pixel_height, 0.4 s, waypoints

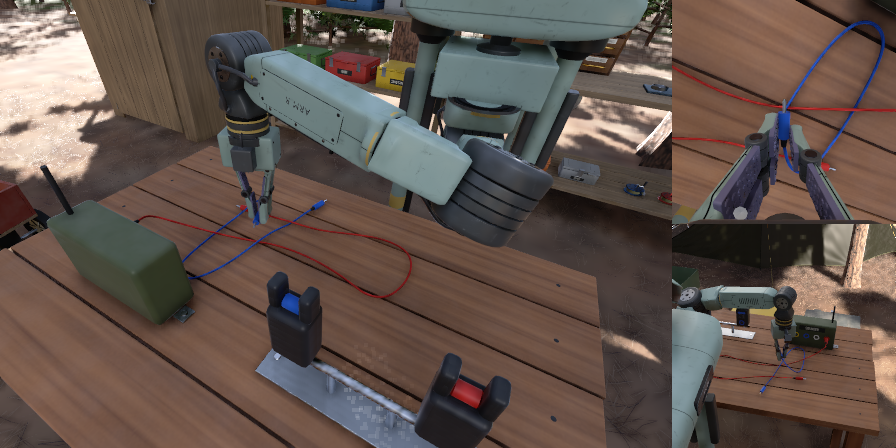R -126 362 480, 0 100 -3, -99 0 10, 11. Base. Camera 434, 2 63 77, 100 -4 0

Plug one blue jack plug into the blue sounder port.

R201220073499541500489 B500500500
